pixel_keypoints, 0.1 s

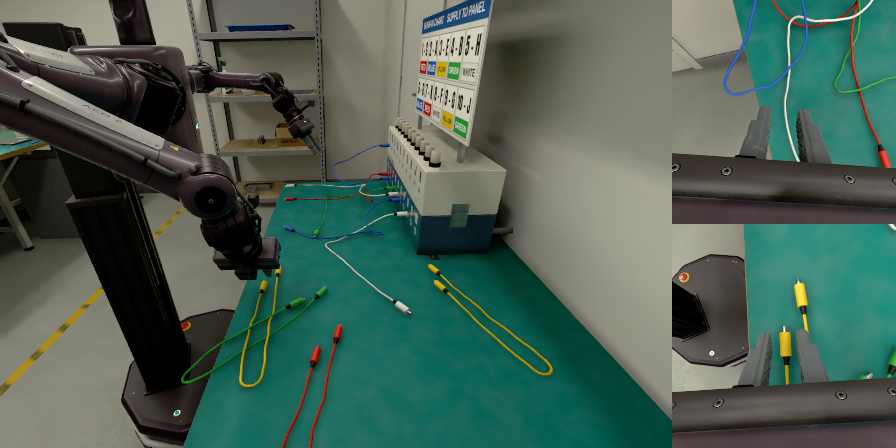R -160 99 678, 2 46 89, 100 -2 -1, 23. L -74 -281 1220, 56 80 21, -32 44 -84, 24. Base. Camera 449, -2 -89 -46

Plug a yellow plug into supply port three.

R410547514415578512435578511 L461347500477390500482386500 B500500500
